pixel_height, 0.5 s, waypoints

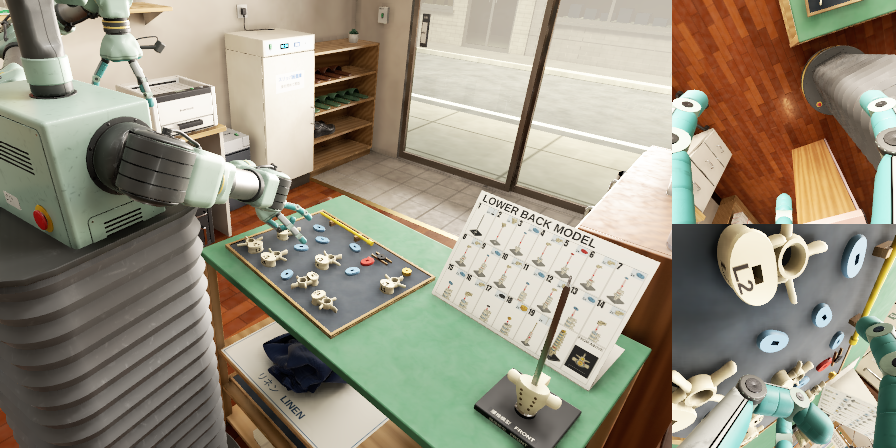R -98 720 1201, 63 77 -5, 77 -63 -4, 106, tips 0 27 97, 68 39 147, -67 39 147. L -513 324 1200, 0 100 0, 82 0 -57, 142, tips 0 82 147, 71 -41 147, -71 -41 147. Base. Camera 778, 2 49 87, 100 -3 0

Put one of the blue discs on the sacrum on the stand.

R294234055501500500501t500501502i500499501m500499500 L129095454500500500500 B500500500
